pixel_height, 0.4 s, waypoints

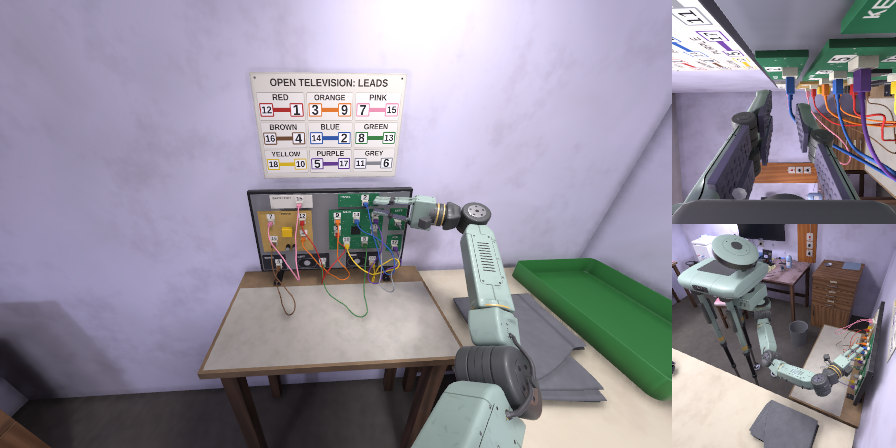R 130 255 616, -94 -2 33, -2 100 -2, 22. Base. Head -3 27. Camera 566, 0 45 89, 100 0 0

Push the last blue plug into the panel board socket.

R388201351505494455500 B500500500
